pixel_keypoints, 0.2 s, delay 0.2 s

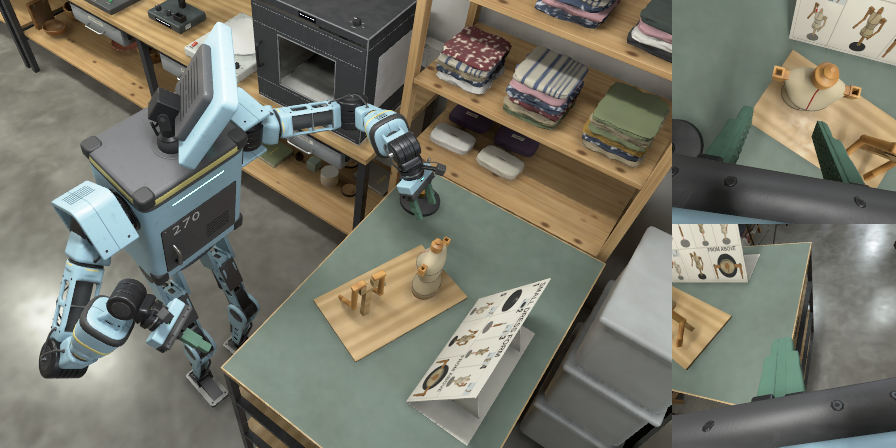R -306 287 1336, 75 57 32, -31 74 -60, 0. L 256 -46 1645, 36 75 56, -59 64 -49, 62. Base. Camera 1534, 3 -63 -78

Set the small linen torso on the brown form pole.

R325641500372674502366689498 L570445477580509472591479477 B500500500
